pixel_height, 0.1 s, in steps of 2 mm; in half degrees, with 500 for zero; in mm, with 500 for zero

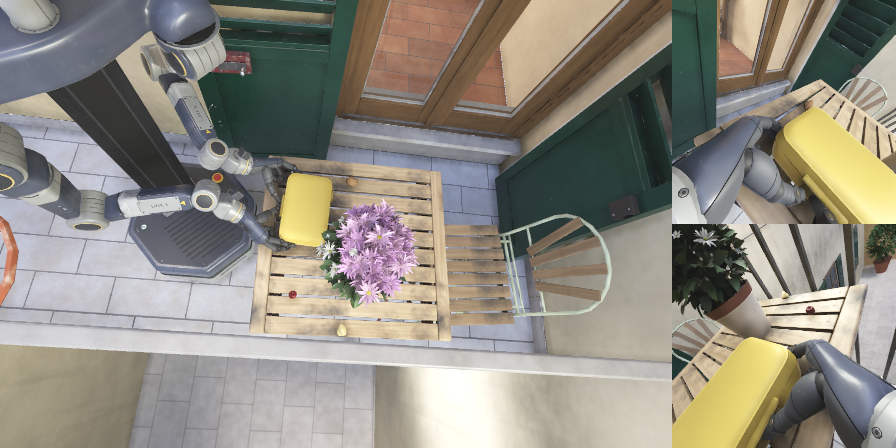R -24 977 310, 82 47 32, 26 19 -95, 96, tips 10 -13 122, 25 107 124, 7 104 126, -10 40 66, -21 39 59. L -21 979 432, 61 53 -59, -61 -16 -78, 86, tips 15 1 124, 25 -102 124, 7 -97 125, -10 -40 67, -21 -39 60. Camera 1710, 12 94 31, 99 -13 0

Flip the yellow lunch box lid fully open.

R287217368511498503492t507502501i498484504m499493501r500500500l500500500 L286193363497506502484t500500500i497538500m499516500r500500500l500500500
